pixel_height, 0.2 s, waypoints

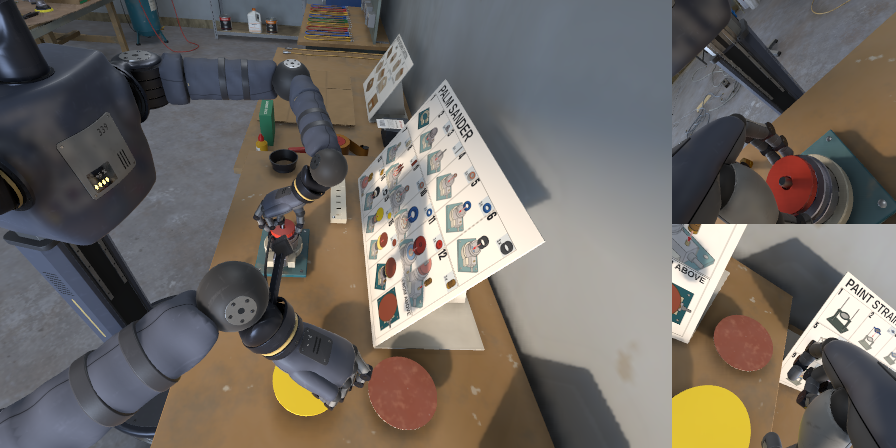R 16 503 192, 0 100 0, 98 0 -20, 38, tips 15 11 114, 15 84 115, 6 43 74, -10 40 66, -21 39 59. L -93 572 564, 0 100 0, 99 0 -12, 56, tips 15 -7 124, 24 -78 125, 7 -79 125, -10 -43 56, -22 -41 51. Base. Camera 656, 4 70 71, 100 -6 0

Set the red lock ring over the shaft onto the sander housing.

R325376153500500500501t500500500i500500500m500500499r500500500l500500500 L282226083500482500511t500506500i499490500m500491500r500502502l500501502 B500500500
